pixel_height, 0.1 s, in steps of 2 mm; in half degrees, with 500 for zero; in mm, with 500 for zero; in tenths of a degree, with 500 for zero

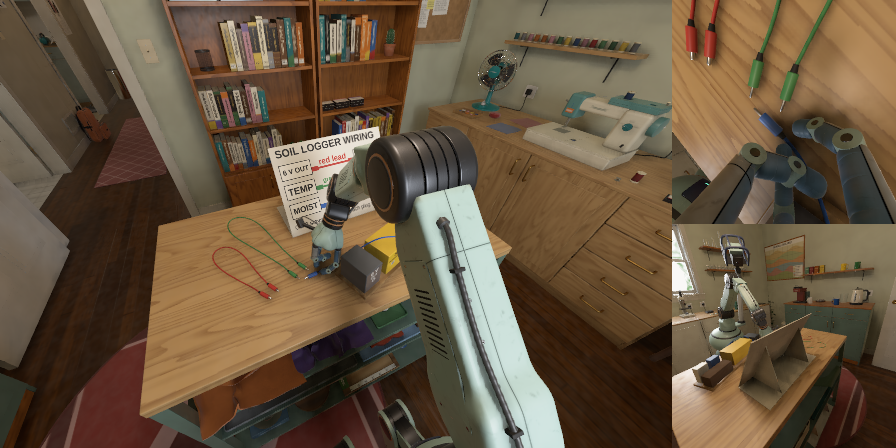R -54 593 473, -29 92 -25, 71 38 58, 28, tips 0 28 102, 17 9 146, -16 9 146. Base. Camera 1413, 0 66 75, 100 0 0

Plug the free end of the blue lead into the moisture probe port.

R317266410500500500494t500500500i495498500m504498500 B500500500
